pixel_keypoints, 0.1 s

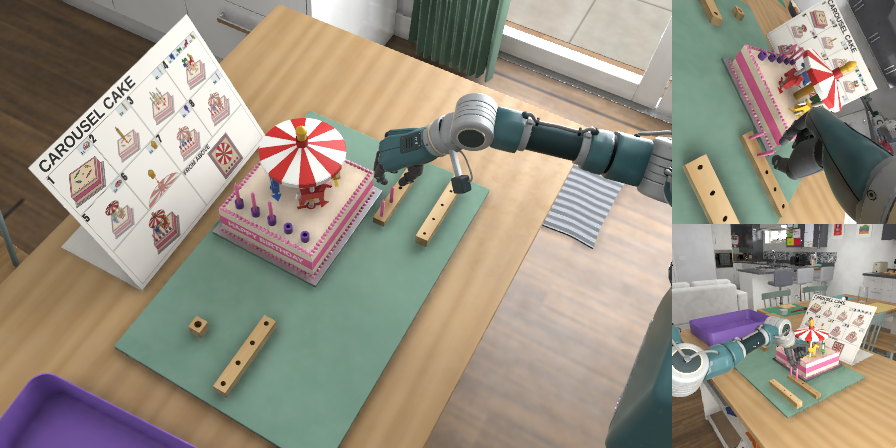R 107 -81 1325, -6 38 92, -100 -5 -4, 9, tips 15 30 125, 15 64 126, 7 44 74, -10 40 66, -22 39 60. Base. Camera 1143, 0 -57 -82

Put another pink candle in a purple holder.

R565398514562444513550443513t500500500i500500500m500500500r500500500l500500500 B500500500
